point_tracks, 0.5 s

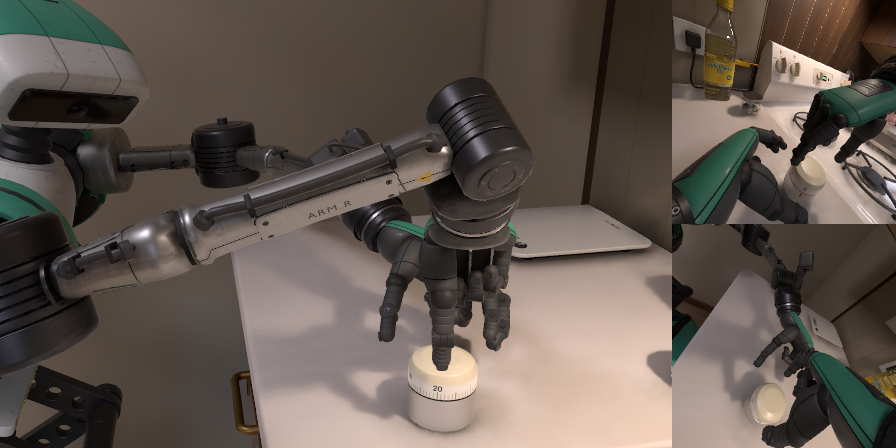R 95 92 629, 0 94 34, 16 -33 93, 51, tips 15 2 124, 16 91 125, 6 44 74, -10 40 66, -22 39 59. L 101 103 687, -9 80 -59, -99 -1 12, 85, tips 15 4 125, 24 -94 125, 6 -98 125, -10 -40 66, -22 -39 60. Camera 393, 0 -94 -34
0: (449.6, 197.3, 0.588)
1: (441.5, 346.3, 0.596)
2: (443.0, 308.7, 0.662)
3: (0.015, 0.002, 0.124)
4: (0.016, 0.091, 0.125)
5: (0.006, 0.044, 0.074)
6: (-0.010, 0.040, 0.066)
7: (-0.022, 0.039, 0.059)
10: (438.9, 229.7, 0.759)
11: (384.8, 327.9, 0.694)
12: (494.3, 331.5, 0.681)
13: (0.015, 0.004, 0.125)
14: (0.024, -0.094, 0.125)
15: (0.006, -0.098, 0.125)
16: (-0.010, -0.040, 0.066)
17: (-0.022, -0.039, 0.060)

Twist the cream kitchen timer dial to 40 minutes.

0: (446.8, 235.6, 0.599)
1: (438.5, 381.3, 0.607)
2: (440.3, 340.4, 0.673)
4: (0.016, 0.092, 0.125)
7: (-0.021, 0.039, 0.059)
10: (436.8, 275.0, 0.732)
11: (390.9, 382.6, 0.666)
12: (486.3, 385.5, 0.655)
13: (0.015, -0.004, 0.124)
14: (0.024, -0.085, 0.125)
15: (0.006, -0.089, 0.125)
16: (-0.010, -0.040, 0.067)
17: (-0.021, -0.039, 0.061)
